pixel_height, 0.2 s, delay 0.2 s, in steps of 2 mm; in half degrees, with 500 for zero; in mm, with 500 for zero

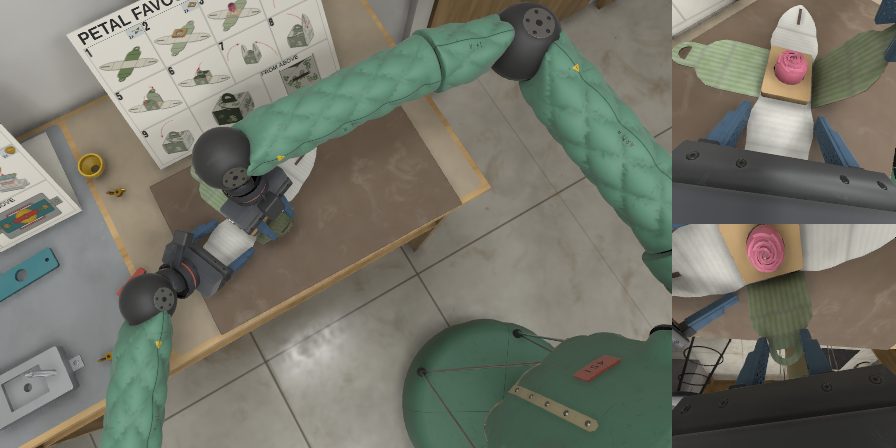R -96 876 216, 28 94 -21, 61 0 80, 40. L -198 960 202, 47 64 61, 79 0 -61, 80. Camera 1781, 0 97 24, 100 0 0

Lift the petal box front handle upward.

R278221453500500500520 L230239410500500500490
